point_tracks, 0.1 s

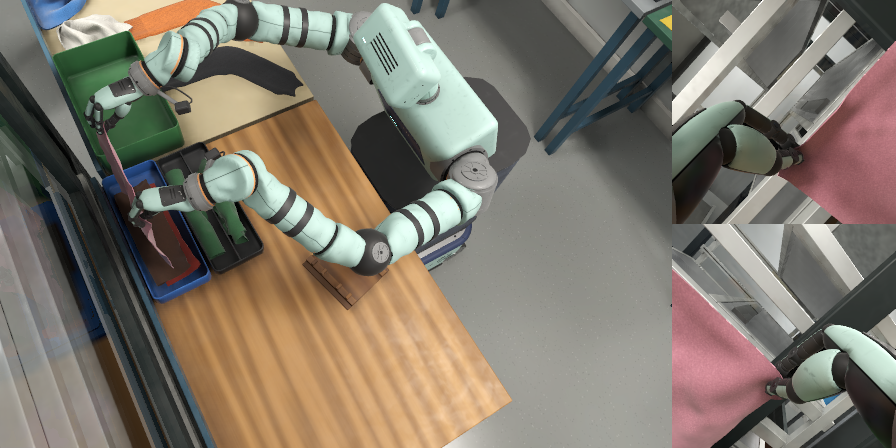R -445 -183 977, -54 57 62, -69 13 -71, 0, tips 13 33 105, 18 42 105, 4 42 105. L -343 -8 904, -62 48 62, 72 1 70, 0, tips 17 -37 104, 20 -44 106, 4 -38 104. Base. Camera 1938, 8 -40 -91
0: (118.1, 80.0, 0.902)
1: (105.9, 126.7, 0.984)
2: (95.2, 126.7, 0.970)
3: (0.013, 0.033, 0.105)
4: (0.018, 0.042, 0.105)
5: (0.004, 0.042, 0.105)
10: (167.9, 182.0, 0.829)
11: (145.3, 218.5, 0.911)
12: (134.1, 218.3, 0.897)
13: (0.017, -0.037, 0.104)
14: (0.020, -0.044, 0.106)
15: (0.004, -0.038, 0.104)
base: (0.000, 0.000, 0.000)

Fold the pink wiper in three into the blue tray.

0: (114.5, 79.0, 0.896)
1: (102.5, 126.1, 0.978)
2: (91.7, 126.1, 0.963)
3: (0.016, 0.058, 0.094)
4: (0.016, 0.027, 0.098)
5: (0.004, 0.033, 0.101)
10: (163.5, 182.6, 0.823)
11: (140.7, 219.3, 0.905)
12: (129.4, 219.0, 0.891)
13: (0.015, -0.058, 0.094)
14: (0.017, -0.030, 0.099)
15: (0.004, -0.035, 0.102)
